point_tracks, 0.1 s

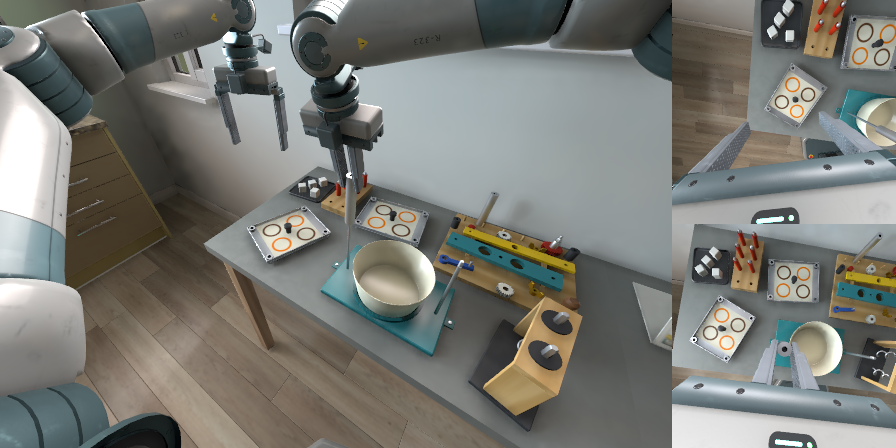R 32 -87 514, 17 55 82, 84 36 -42, 23. L -198 -213 638, 0 75 66, 96 18 -21, 128. Base. Head 16 41. Camera 572, 0 -75 -66
0: (341.7, 132.4, 0.416)
1: (341.6, 178.4, 0.523)
2: (359.4, 184.3, 0.505)
10: (247.6, 89.3, 0.559)
11: (284.7, 144.0, 0.623)
12: (233.4, 137.6, 0.653)
base: (0.000, 0.000, 0.000)
head: (0.280, 0.714)

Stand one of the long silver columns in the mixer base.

0: (341.6, 143.7, 0.430)
1: (343.8, 187.1, 0.534)
2: (356.5, 191.4, 0.521)
10: (247.6, 89.2, 0.559)
11: (284.6, 144.0, 0.623)
12: (233.3, 137.6, 0.653)
base: (0.000, 0.000, 0.001)
